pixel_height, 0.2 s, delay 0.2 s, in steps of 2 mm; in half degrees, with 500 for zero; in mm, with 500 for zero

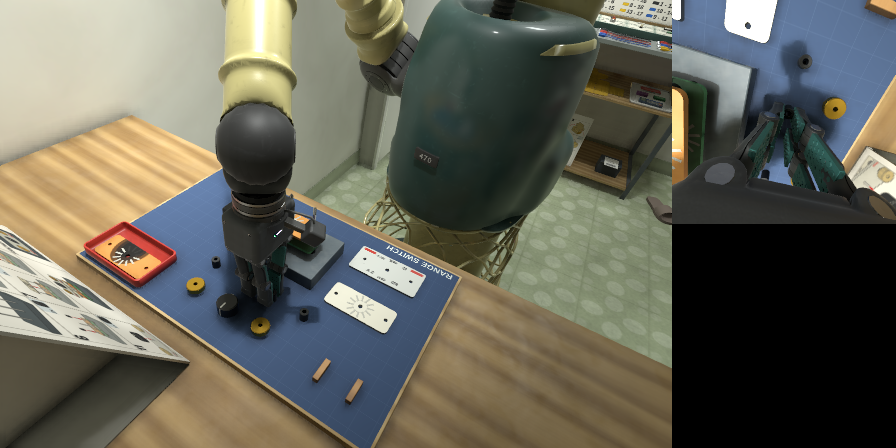R -63 457 383, 0 100 0, -52 0 -85, 12. Camera 1291, 6 65 76, 100 -10 0

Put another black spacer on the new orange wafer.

R262251449500500500488
